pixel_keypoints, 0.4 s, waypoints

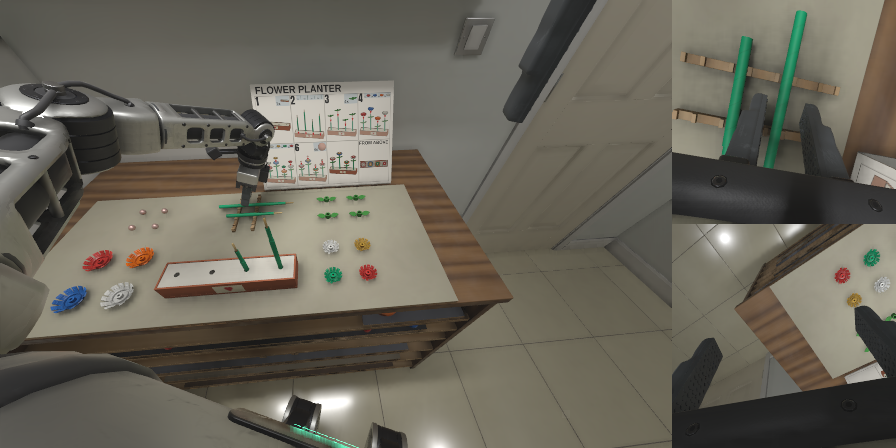R 191 -77 150, 0 68 74, -97 -19 17, 110. L -253 -75 634, -37 66 66, -9 -73 68, 29. Base. Camera 467, 0 -68 -74

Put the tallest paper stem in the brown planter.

R947040494 L417419528414460525411477526 B500500500
